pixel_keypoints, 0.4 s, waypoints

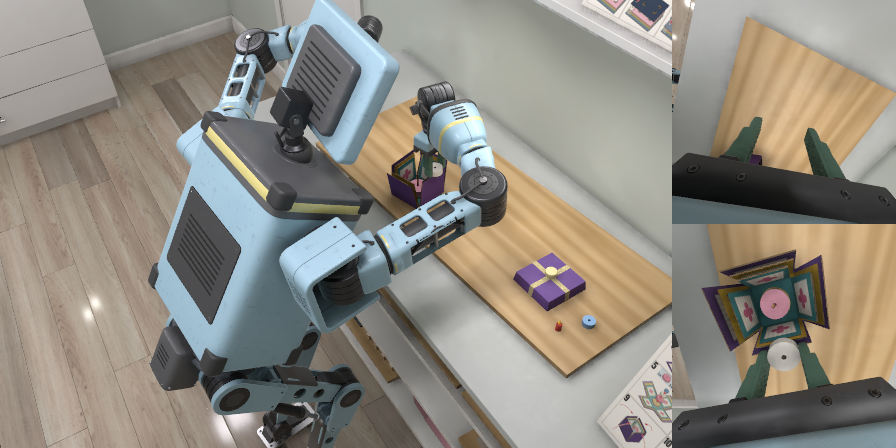R 252 -144 1740, 9 71 70, 73 -53 44, 39. L 102 -343 1906, 10 71 70, 72 -53 44, 57. Base. Camera 1267, -8 -71 -70

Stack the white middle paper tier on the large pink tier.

R585350512578414513591399511 L532259500545306500526325500 B500500500
